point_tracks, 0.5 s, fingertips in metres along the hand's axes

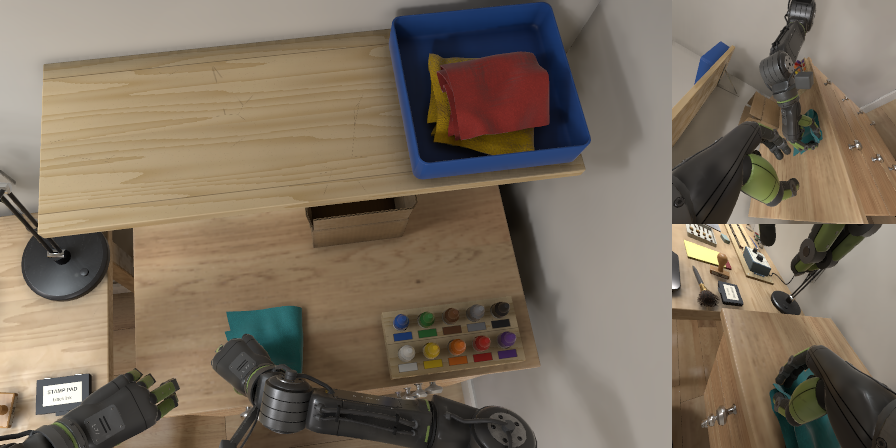R -164 256 998, -3 34 94, -76 -62 20, 12, tips 16 35 122, 23 62 124, 6 63 123, -10 40 63, -21 39 57. L -268 256 847, 0 2 100, -89 45 -1, 35, tips 15 -22 125, 24 -72 125, 6 -72 125, -10 -40 66, -21 -39 59. Base. Camera 1044, 1 -32 -95
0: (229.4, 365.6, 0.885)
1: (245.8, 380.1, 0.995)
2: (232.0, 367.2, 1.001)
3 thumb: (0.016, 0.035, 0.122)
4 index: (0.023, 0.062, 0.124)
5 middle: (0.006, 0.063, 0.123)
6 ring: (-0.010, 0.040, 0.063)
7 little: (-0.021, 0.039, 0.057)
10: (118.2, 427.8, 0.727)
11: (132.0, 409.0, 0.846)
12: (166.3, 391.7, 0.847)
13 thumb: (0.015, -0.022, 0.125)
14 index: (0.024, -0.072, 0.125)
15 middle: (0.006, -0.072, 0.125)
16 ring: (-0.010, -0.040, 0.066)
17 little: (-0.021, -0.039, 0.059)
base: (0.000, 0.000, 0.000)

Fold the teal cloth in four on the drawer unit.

0: (226.8, 369.3, 0.885)
1: (240.2, 381.3, 0.995)
2: (231.9, 372.7, 1.000)
3 thumb: (0.016, 0.041, 0.121)
4 index: (0.023, 0.056, 0.124)
5 middle: (0.006, 0.058, 0.123)
6 ring: (-0.010, 0.040, 0.059)
7 little: (-0.021, 0.040, 0.053)
10: (118.0, 427.9, 0.727)
11: (131.8, 409.0, 0.846)
12: (166.1, 391.7, 0.847)
13 thumb: (0.015, -0.022, 0.124)
14 index: (0.024, -0.071, 0.126)
